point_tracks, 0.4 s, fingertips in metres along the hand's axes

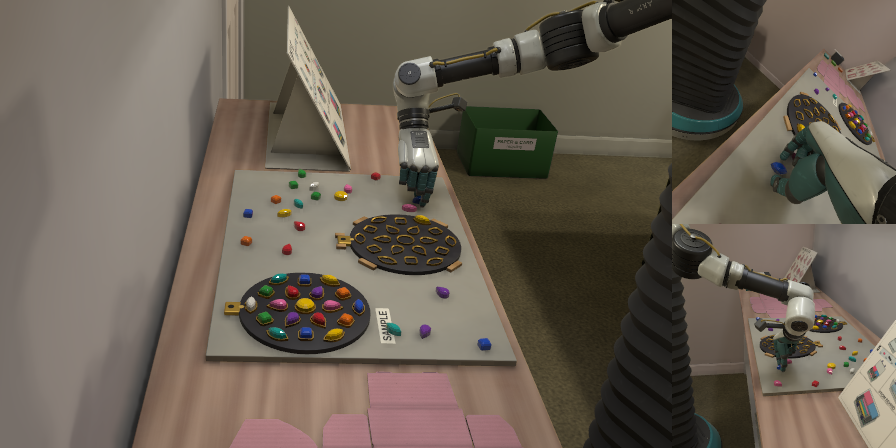R 174 -57 1530, -6 87 48, 16 49 -86, 13, tips 15 27 124, 15 67 125, 7 43 74, -10 40 66, -21 39 60. Base. Camera 1510, 6 -87 -49
0: (426.8, 141.4, 1.472)
1: (417.7, 191.8, 1.544)
2: (421.8, 199.1, 1.516)
3 thumb: (0.015, 0.027, 0.124)
4 index: (0.015, 0.067, 0.125)
5 middle: (0.007, 0.043, 0.074)
6 ring: (-0.010, 0.040, 0.066)
7 little: (-0.021, 0.039, 0.060)
base: (0.000, 0.000, 0.000)

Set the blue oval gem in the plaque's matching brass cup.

0: (426.7, 142.2, 1.473)
1: (418.3, 193.9, 1.540)
2: (420.8, 198.3, 1.522)
3 thumb: (0.015, 0.035, 0.124)
4 index: (0.016, 0.059, 0.125)
5 middle: (0.007, 0.043, 0.075)
6 ring: (-0.010, 0.040, 0.065)
